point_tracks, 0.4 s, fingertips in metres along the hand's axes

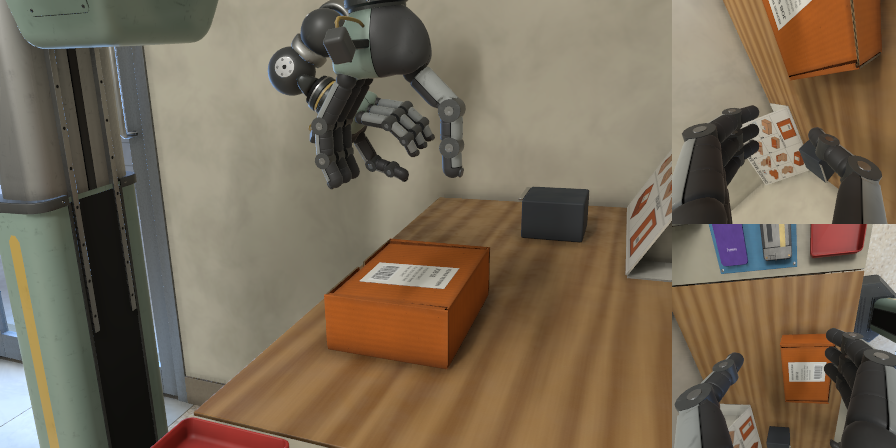R 57 -59 618, 13 96 23, -90 2 43, 95, tips 0 -57 145, 23 55 146, 0 56 147, -23 56 147. L 110 -104 970, 78 60 -17, -26 56 79, 57, tips 0 38 145, 23 -37 147, 0 -37 147, -23 -37 146. Base. Camera 1135, -5 -96 -28
0: (379.5, 36.8, 0.590)
1: (451.3, 159.5, 0.593)
2: (340.2, 166.6, 0.642)
3 thumb: (0.000, -0.057, 0.145)
4 index: (0.023, 0.055, 0.146)
5 middle: (0.000, 0.056, 0.147)
6 ring: (-0.023, 0.056, 0.147)
10: (345.9, 110.7, 0.990)
11: (398.4, 171.1, 1.000)
12: (415.8, 138.9, 0.939)
13 thumb: (0.000, 0.038, 0.145)
14 index: (0.023, -0.037, 0.147)
15 middle: (0.000, -0.037, 0.147)
16 ring: (-0.023, -0.037, 0.146)
base: (0.000, 0.000, 0.000)

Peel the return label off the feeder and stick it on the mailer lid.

done
